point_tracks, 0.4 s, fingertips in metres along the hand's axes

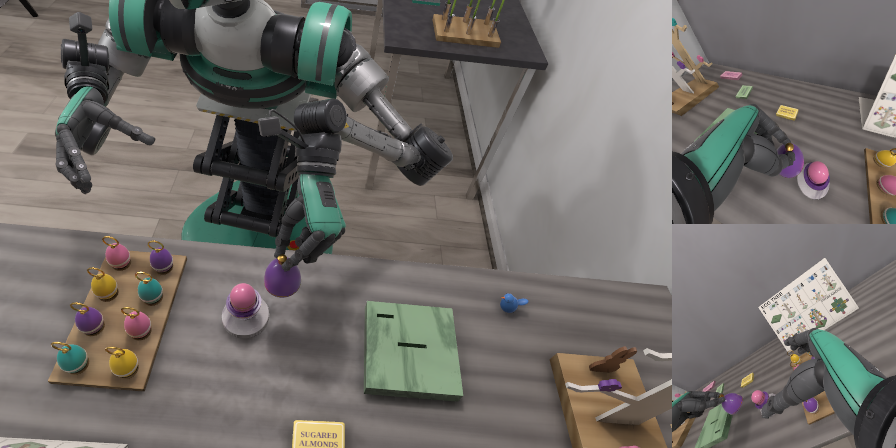R -340 -103 692, 75 66 -3, -56 60 -58, 96, tips 15 -12 123, 21 106 124, 4 106 125, -13 107 122, -28 104 102. L -76 55 685, -53 75 39, -58 -66 48, 4, tips 15 -30 124, 16 -54 126, 7 -43 65, -9 -40 58, -21 -40 53. Camera 750, 9 -63 -77
0: (59.5, 105.9, 0.695)
1: (145.7, 138.3, 0.725)
2: (82.8, 176.7, 0.658)
3 thumb: (0.015, -0.012, 0.123)
4 index: (0.021, 0.106, 0.124)
5 middle: (0.004, 0.106, 0.125)
6 ring: (-0.013, 0.107, 0.122)
7 little: (-0.028, 0.104, 0.102)
10: (326.7, 198.4, 0.638)
11: (281.8, 253.6, 0.691)
12: (290.0, 264.2, 0.679)
13 thumb: (0.015, -0.030, 0.124)
14 index: (0.016, -0.054, 0.126)
15 middle: (0.007, -0.043, 0.065)
16 ring: (-0.009, -0.040, 0.058)
17 little: (-0.021, -0.040, 0.053)

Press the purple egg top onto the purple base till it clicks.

0: (59.5, 105.9, 0.695)
1: (145.7, 138.3, 0.725)
2: (82.8, 176.8, 0.658)
10: (320.0, 191.0, 0.643)
11: (275.6, 245.6, 0.696)
12: (282.1, 254.7, 0.686)
13 thumb: (0.017, -0.036, 0.123)
14 index: (0.018, -0.048, 0.124)
15 middle: (0.007, -0.045, 0.065)
16 ring: (-0.010, -0.041, 0.057)
17 little: (-0.021, -0.041, 0.053)
